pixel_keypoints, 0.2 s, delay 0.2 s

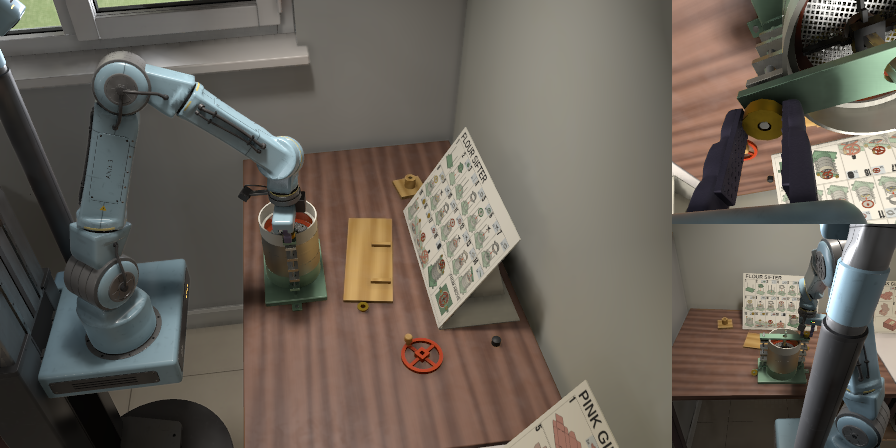R -105 10 1398, 4 74 67, 3 -67 74, 25. Camera 1153, -4 -75 -67

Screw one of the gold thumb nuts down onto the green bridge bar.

R452444497453510506461505488
